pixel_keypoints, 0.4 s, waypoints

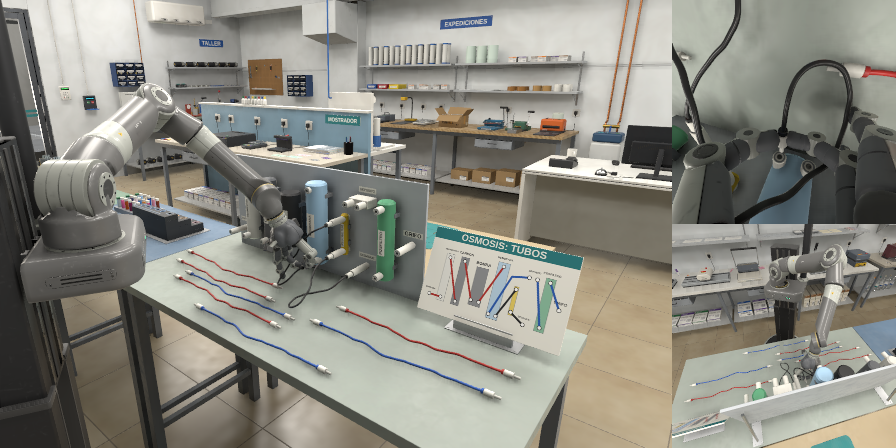R -104 141 1504, 43 83 36, -73 9 67, 6, tips 0 -17 158, 30 89 179, 0 12 161, -30 89 179. Base. Camera 670, -1 -95 -31

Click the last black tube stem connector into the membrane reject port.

R454515501471560505468560500t500511494i500504498m500481489r500504498 B500500500
